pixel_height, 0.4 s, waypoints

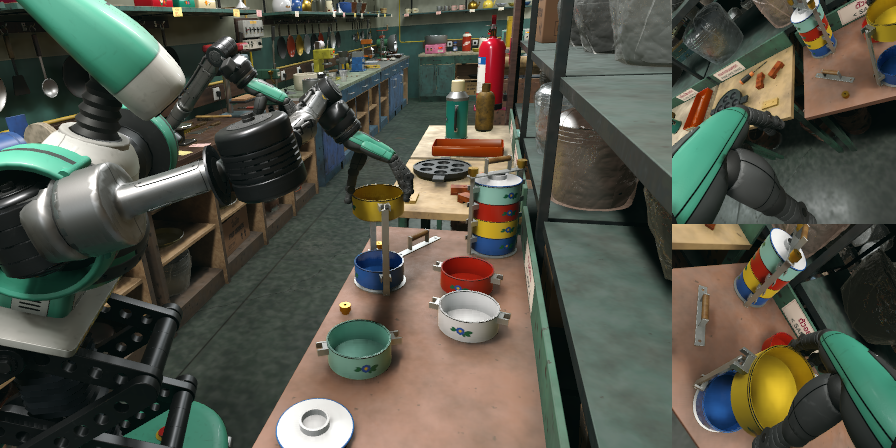R 65 317 903, -1 99 -13, 99 2 11, 96, tips 15 -11 123, 21 105 124, 4 103 125, -12 99 122, -28 98 106. L -157 232 1154, 0 100 0, -99 0 -13, 96, tips 15 12 123, 23 -106 124, 6 -106 125, -10 -40 66, -22 -39 60. Base. Camera 507, -2 38 92, 100 6 0

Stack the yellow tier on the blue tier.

R377218140500500500489t497528502i499478504m501481500r500494501l500502499 L276133275t500500500i500500500m500500500r500500500l500500500 B500500500
